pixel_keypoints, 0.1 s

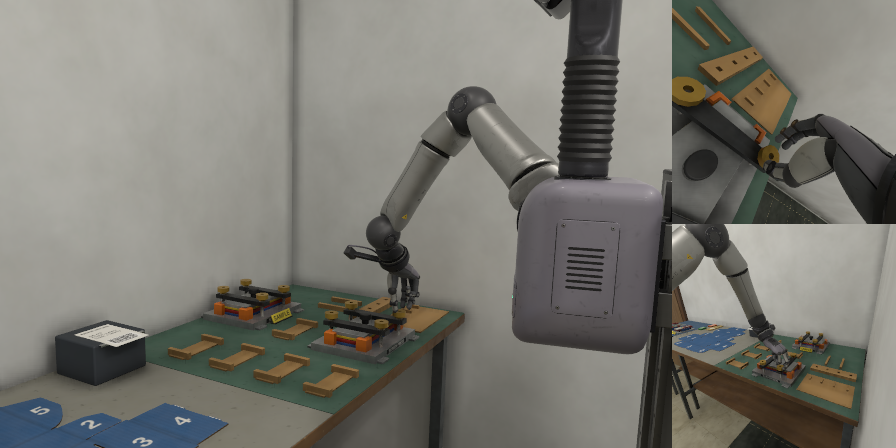R 142 180 1340, -2 99 15, 62 -10 78, 28, tips 14 22 104, 21 63 106, 5 64 105, -8 34 55. Base. Camera 1307, 2 -99 -15

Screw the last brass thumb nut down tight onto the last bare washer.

R564539498554624490571613506t498476500i499501500m500500500r500500500 B500500500
